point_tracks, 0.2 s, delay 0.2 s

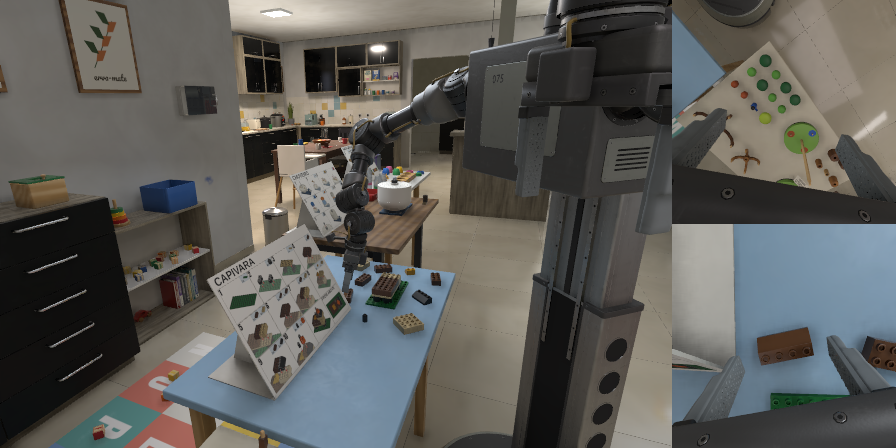R 38 189 1263, -17 93 33, 17 -30 94, 83. L 204 -23 324, 3 95 30, 27 28 -92, 110. Base. Camera 619, -3 -95 -30
0: (353.3, 247.5, 1.224)
1: (344.2, 288.3, 1.214)
2: (348.8, 274.4, 1.311)
10: (605.4, 38.2, 0.288)
11: (661.5, 216.7, 0.264)
12: (523.7, 181.8, 0.383)
base: (0.000, 0.000, 0.000)

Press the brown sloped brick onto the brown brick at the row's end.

0: (353.1, 258.0, 1.233)
1: (344.2, 298.6, 1.224)
2: (348.7, 284.0, 1.321)
10: (604.8, 38.5, 0.288)
11: (660.9, 217.1, 0.264)
12: (523.3, 182.0, 0.384)
